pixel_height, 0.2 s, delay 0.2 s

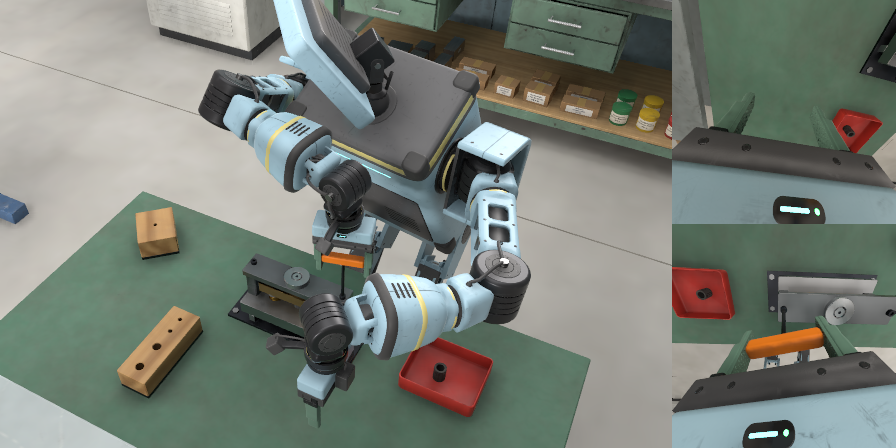R 16 978 917, -1 100 1, -98 -1 21, 83. L -14 1027 649, 0 100 0, 45 0 89, 78. Base. Camera 1212, 0 69 73, 100 0 0

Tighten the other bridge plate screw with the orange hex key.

R342264238500563501490 L326399185500500500500 B500500500
